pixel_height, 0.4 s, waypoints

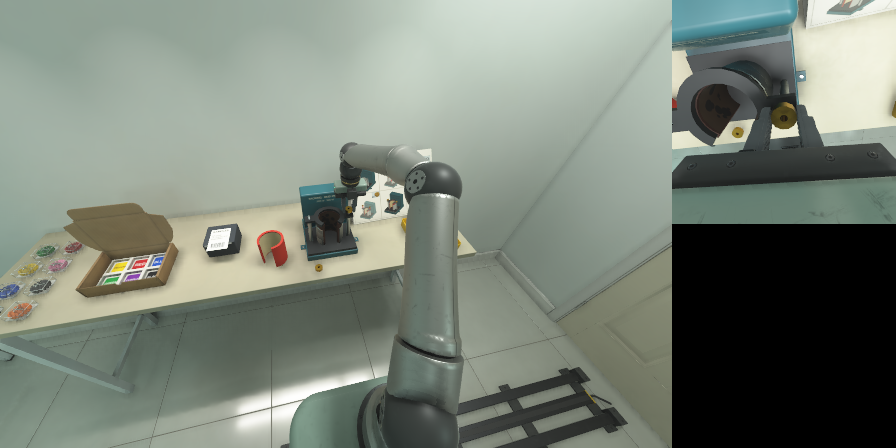R 49 559 684, 0 100 0, 99 0 15, 28. Base. Head -11 43. Camera 742, 0 68 73, 100 0 0

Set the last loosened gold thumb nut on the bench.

R348203212500505500472 B500500500
